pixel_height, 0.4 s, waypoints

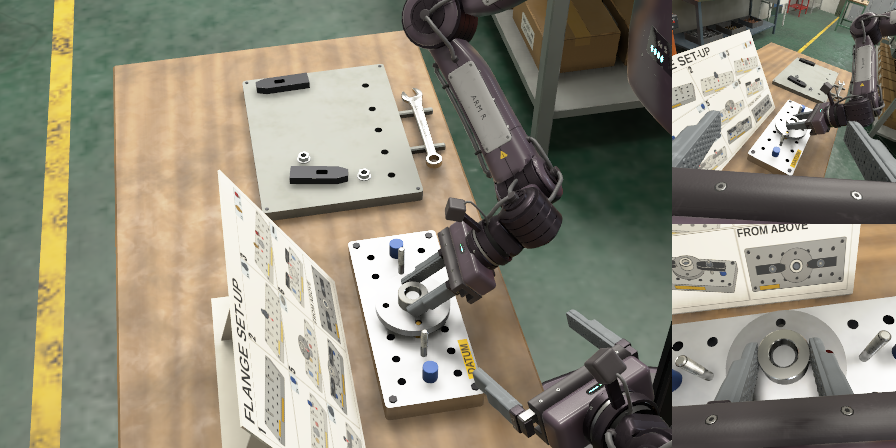R 72 1158 998, -76 64 -9, -11 0 99, 43. L 171 868 667, -46 28 84, 85 -13 51, 110. Base. Camera 1208, -3 71 70, 100 4 0

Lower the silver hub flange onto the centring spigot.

R413293049500500500514 L531351340 B500500500
